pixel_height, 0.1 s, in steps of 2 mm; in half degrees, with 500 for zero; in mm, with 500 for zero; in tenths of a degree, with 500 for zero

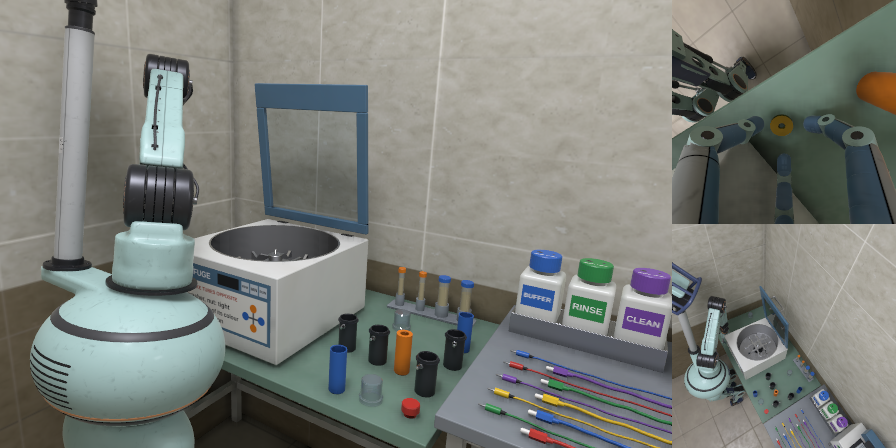R -461 548 1224, -1 100 0, 5 0 100, 52, tips 0 -34 147, 30 17 147, -29 17 146. Base. Camera 1296, 1 24 97, 100 -4 0

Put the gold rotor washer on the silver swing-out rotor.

R159303373500500500500t500500500i500500500m499500500
